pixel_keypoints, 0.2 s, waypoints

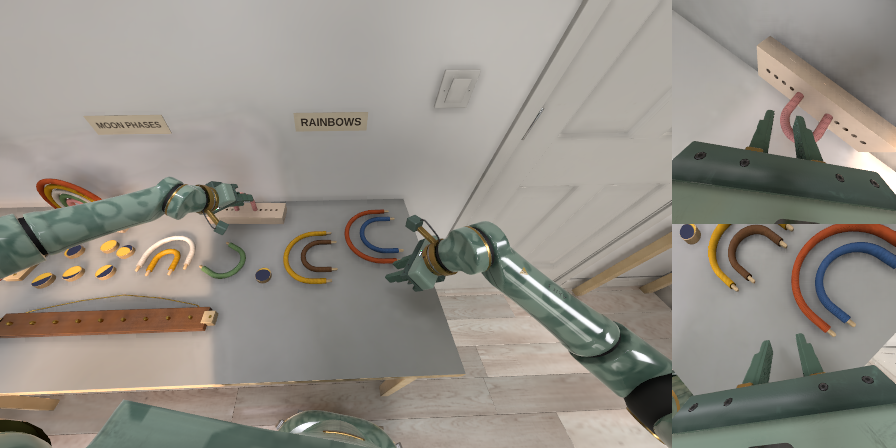R 144 115 545, -43 36 83, 56 -61 56, 34. L -278 -72 678, 33 -8 94, -89 32 34, 28. Base. Camera 552, 0 -67 -74

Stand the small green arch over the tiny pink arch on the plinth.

R597552500 L374456440403466450416455451 B500500500
